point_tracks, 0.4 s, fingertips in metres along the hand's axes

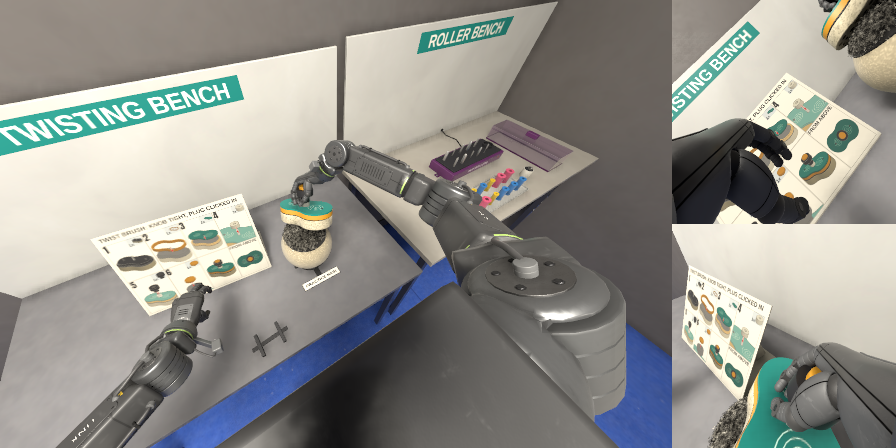R -111 -63 689, -27 91 30, -71 -40 57, 7, tips 13 36 102, 18 55 103, 3 57 103, -10 60 100, -23 65 92. L -344 208 596, -17 24 96, 16 96 -21, 41, tips 12 -12 104, 20 -66 106, 5 -67 105, -8 -34 55, -18 -33 50. Base. Head -31 52. Camera 789, 0 -61 -79
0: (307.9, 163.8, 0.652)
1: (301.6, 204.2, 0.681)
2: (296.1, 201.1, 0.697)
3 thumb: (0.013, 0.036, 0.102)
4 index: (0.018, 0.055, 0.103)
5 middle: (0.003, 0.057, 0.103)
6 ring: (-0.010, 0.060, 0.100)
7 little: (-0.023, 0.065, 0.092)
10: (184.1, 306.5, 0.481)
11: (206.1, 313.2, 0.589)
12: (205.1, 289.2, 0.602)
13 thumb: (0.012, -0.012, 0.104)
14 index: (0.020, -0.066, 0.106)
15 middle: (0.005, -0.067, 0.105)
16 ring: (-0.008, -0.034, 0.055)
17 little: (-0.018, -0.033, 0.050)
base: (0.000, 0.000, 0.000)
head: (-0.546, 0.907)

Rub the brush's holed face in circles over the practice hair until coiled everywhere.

0: (306.0, 160.6, 0.691)
1: (301.1, 198.9, 0.721)
2: (297.1, 197.0, 0.732)
3 thumb: (0.014, 0.061, 0.089)
4 index: (0.017, 0.054, 0.103)
5 middle: (0.004, 0.047, 0.100)
6 ring: (-0.009, 0.056, 0.100)
10: (183.7, 306.5, 0.481)
11: (205.8, 313.2, 0.590)
12: (204.8, 289.2, 0.603)
17 little: (-0.017, -0.033, 0.049)
head: (-0.545, 0.907)
